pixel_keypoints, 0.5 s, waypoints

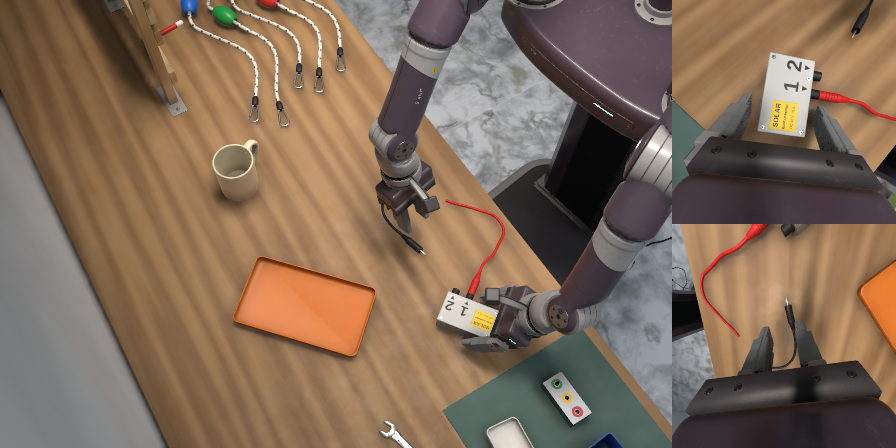R 142 -12 1424, 22 57 79, -74 62 -24, 34. L 260 175 1388, -48 18 86, 41 -81 41, 86. Camera 1350, -4 -46 -88

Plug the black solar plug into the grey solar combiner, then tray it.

R570444505584489507565516505 L694640503651605499632681499
